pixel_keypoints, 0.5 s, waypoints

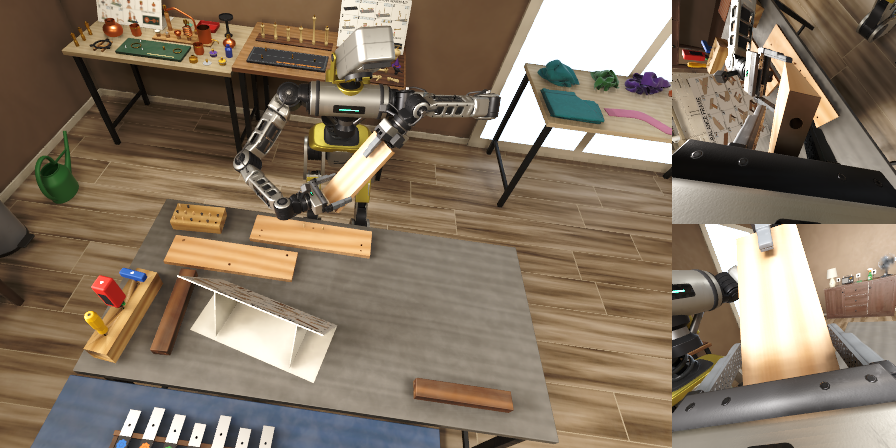R 15 -124 1298, 90 -35 26, 44 72 -54, 110. L 119 -225 1247, -63 67 38, 64 17 75, 48. Base. Camera 1921, 8 -62 -78

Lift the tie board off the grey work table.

R472463500496428498511462502 L558360505538405504527397504 B500500500
